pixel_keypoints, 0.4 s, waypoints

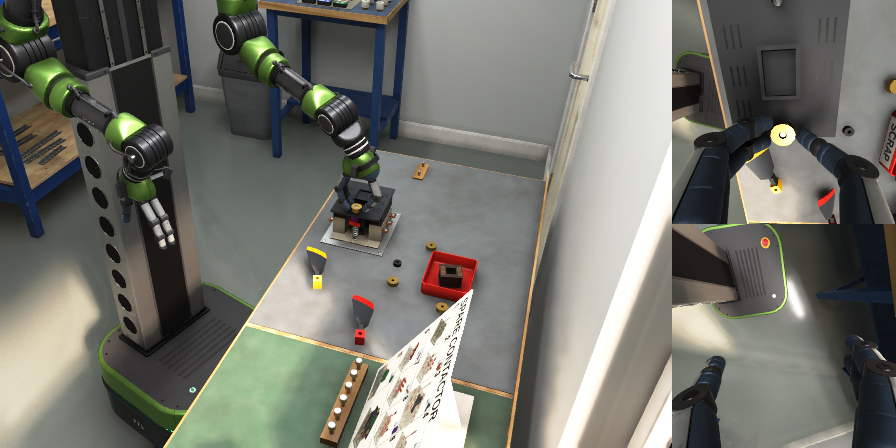R -425 10 1418, 0 83 55, 77 35 -54, 126, tips 0 -75 146, 12 74 147, -12 74 147. L 52 -47 1555, -6 79 61, 89 32 -33, 26, tips 0 22 145, 12 -20 146, -12 -21 146. Base. Camera 1732, 2 -81 -58

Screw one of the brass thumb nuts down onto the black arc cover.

R301436500291488500331523500i500500500m500500500 L525407501531472503510468497t500502501i500496500m500499500 B500501500
